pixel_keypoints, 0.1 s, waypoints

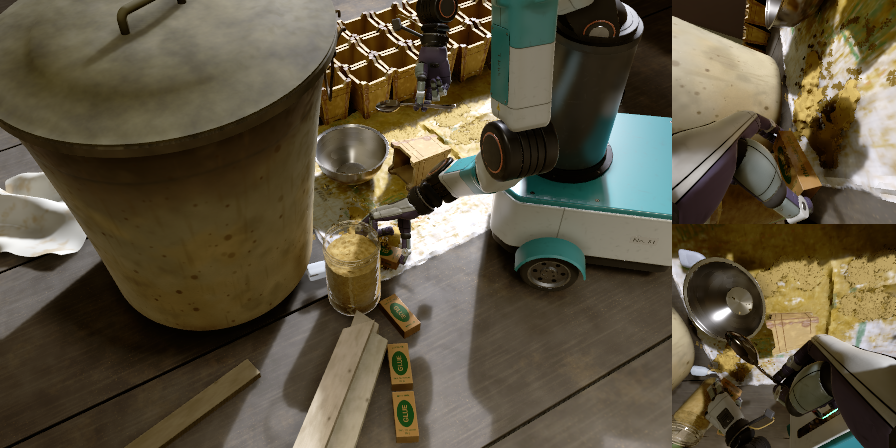R 193 -273 1597, -22 88 -41, 20 45 87, 0, tips 15 41 121, 24 54 121, 6 55 122, -8 29 64, -17 31 56. L 96 57 1519, -23 94 25, 89 31 -33, 89, tips 16 5 122, 23 -102 120, 6 -96 123, -8 -29 64, -17 -31 56. Camera 1204, -4 -69 -72

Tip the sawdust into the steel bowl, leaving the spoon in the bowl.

R591259500582317500583325500t502511496i498493497m500496498r500500499l501500501 L564476494572565496532544492t500491501i500503501m500504501r500500499l500500501
